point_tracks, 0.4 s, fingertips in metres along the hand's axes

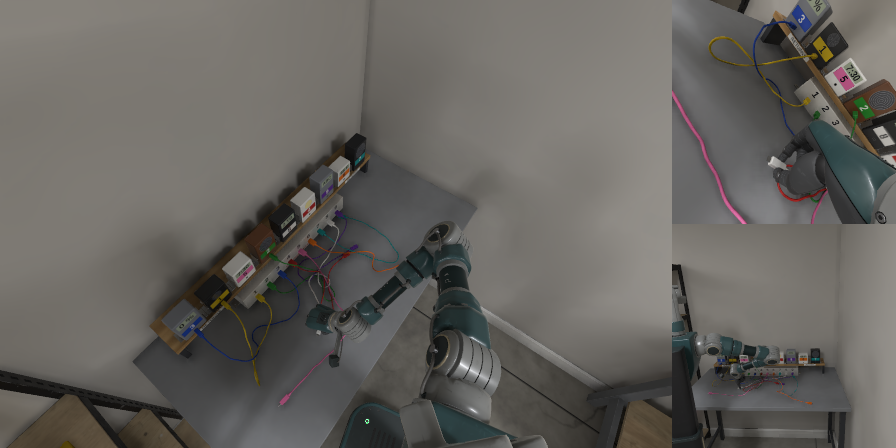R -51 332 1075, 2 44 90, -93 -31 18, 1, tips 14 36 124, 16 59 125, 6 45 63, -10 42 56, -22 41 51. Base. Camera 1119, 0 -55 -83
0: (316.3, 320.1, 0.968)
1: (322.1, 328.3, 1.074)
2: (315.9, 325.9, 1.077)
3 thumb: (0.014, 0.036, 0.124)
4 index: (0.016, 0.059, 0.125)
5 middle: (0.006, 0.045, 0.063)
6 ring: (-0.010, 0.042, 0.056)
7 little: (-0.022, 0.041, 0.051)
base: (0.000, 0.000, 0.000)

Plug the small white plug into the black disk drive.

0: (309.0, 314.6, 0.969)
1: (316.6, 326.2, 1.069)
2: (312.9, 321.2, 1.078)
3 thumb: (0.016, 0.052, 0.119)
4 index: (0.018, 0.044, 0.120)
7 little: (-0.021, 0.041, 0.052)
